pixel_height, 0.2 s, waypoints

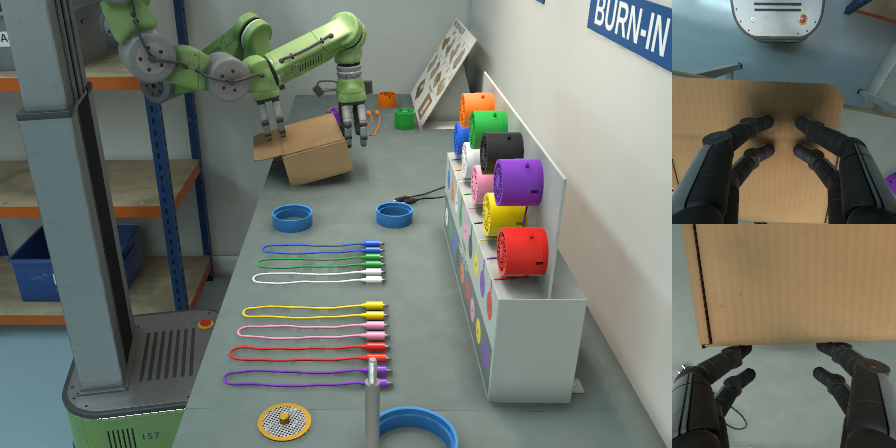R 33 511 1580, 5 100 1, -11 0 99, 72, tips 18 -43 146, 18 44 147, -18 42 146, -18 -43 146. L -167 514 1640, 16 99 2, -14 0 99, 22, tips 18 19 147, 18 -19 147, -18 -18 146, -18 19 146. Base. Camera 608, -1 43 90, 100 2 0

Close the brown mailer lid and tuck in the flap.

R354136096500499501501t500500500i500502500m500500500r500500500 L276133087499500503501t500501500i500500500m500495503r500501503 B501500500
